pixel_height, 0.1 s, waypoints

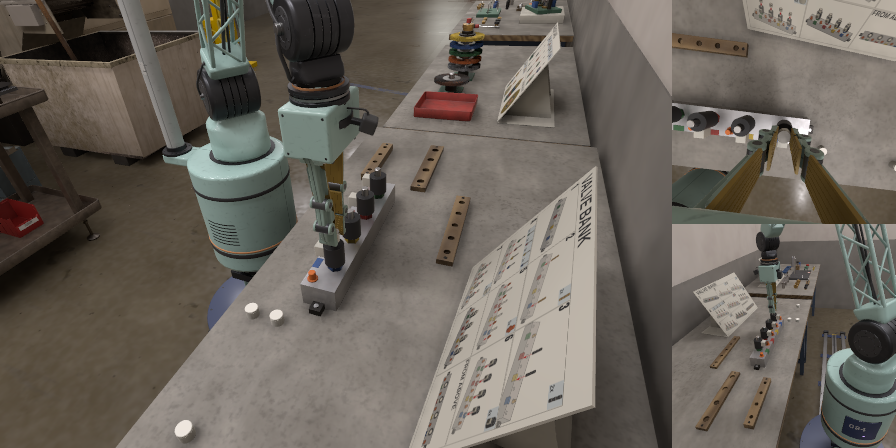R -38 436 590, 0 100 0, -40 0 -92, 24. Base. Camera 582, -4 59 81, 100 7 0

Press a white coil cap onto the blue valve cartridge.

R331232135499500500476 B501500500
